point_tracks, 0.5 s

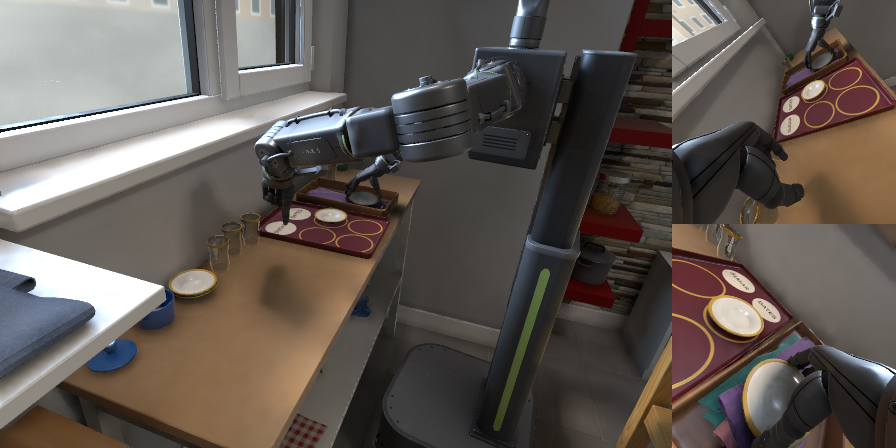R 87 -80 1289, -6 91 42, -98 -14 16, 81, tips 13 -11 102, 18 91 103, 3 90 103, -10 85 102, -23 81 89. L -110 -20 877, -5 90 43, 18 43 -88, 21, tips 13 -16 105, 13 -63 106, 5 -37 63, -8 -34 55, -18 -33 50. Base. Camera 514, 5 -90 -43
0: (366.1, 161.0, 1.239)
1: (378.4, 199.8, 1.281)
2: (347.0, 195.7, 1.297)
3: (0.013, -0.011, 0.102)
4: (0.018, 0.091, 0.103)
5: (0.003, 0.090, 0.103)
6: (-0.010, 0.085, 0.102)
7: (-0.023, 0.081, 0.089)
10: (283.4, 159.7, 0.825)
11: (284.5, 217.5, 0.859)
12: (283.2, 209.7, 0.895)
13: (0.013, -0.016, 0.105)
14: (0.013, -0.063, 0.106)
15: (0.005, -0.037, 0.063)
16: (-0.008, -0.034, 0.055)
17: (-0.018, -0.033, 0.050)
base: (0.000, 0.000, 0.000)

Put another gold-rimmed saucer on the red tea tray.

0: (365.9, 159.6, 1.235)
1: (377.4, 198.1, 1.279)
2: (348.1, 194.5, 1.295)
3: (0.013, 0.000, 0.104)
4: (0.017, 0.077, 0.107)
5: (0.003, 0.091, 0.104)
7: (-0.023, 0.083, 0.088)
10: (283.3, 159.7, 0.825)
11: (284.5, 217.6, 0.859)
12: (283.2, 209.7, 0.895)
15: (0.005, -0.037, 0.062)
17: (-0.017, -0.033, 0.050)
